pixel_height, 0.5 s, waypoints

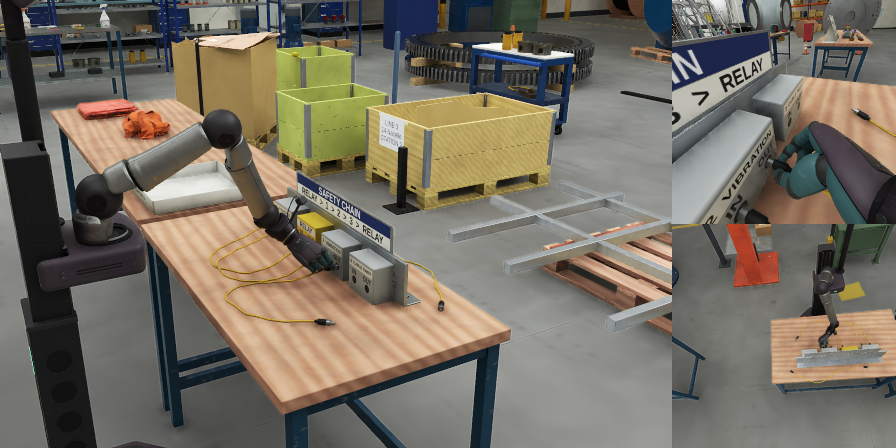R -24 870 1880, 51 78 35, 57 0 -82, 2, tips 14 36 123, 16 60 125, 7 45 62, -10 43 56, -22 42 51. Base. Camera 915, 0 37 93, 100 0 0

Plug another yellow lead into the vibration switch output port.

R328265045501499500498t504523491i505474489m500500500r500500500l500500500 B500500501
